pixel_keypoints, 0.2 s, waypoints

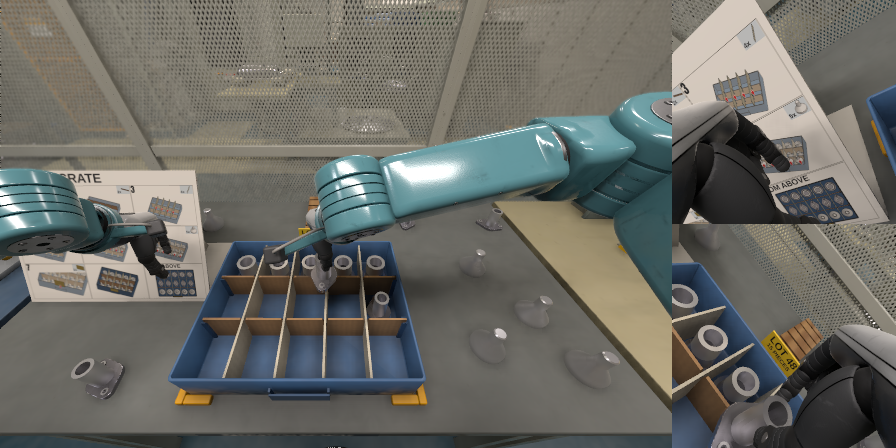R -24 61 419, 0 75 66, -26 -63 73, 13, tips 15 27 124, 15 65 125, 7 45 63. L -330 68 430, 0 75 66, 40 61 -69, 31, tips 15 -15 125, 15 -78 126, 6 -43 74. Base. Head 0 41. Camera 1351, 0 -75 -66

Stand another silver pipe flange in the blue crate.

R462486465471569483468557461t501514496i502487496m500500500 L290479498327569495330537504t499500500i500500500m500500500 B500500500 E499502
